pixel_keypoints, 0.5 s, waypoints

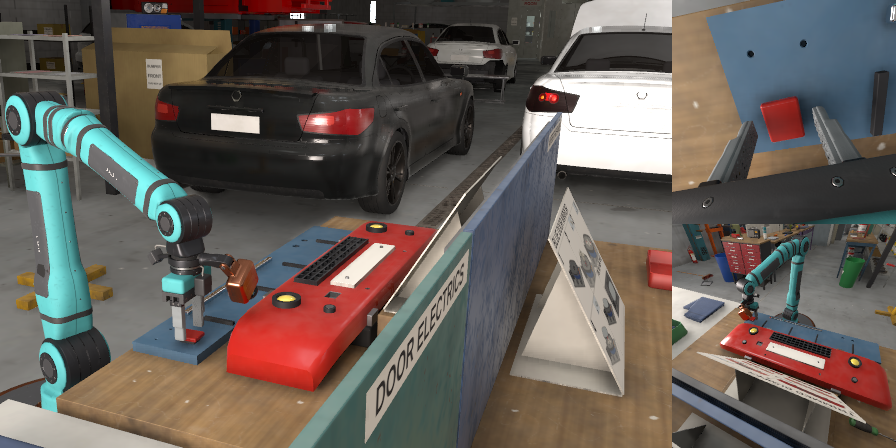R -291 205 1374, -2 96 28, 32 -26 91, 58. Camera 619, 2 -96 -28

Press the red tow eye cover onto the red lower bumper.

R351573502349664515359652489
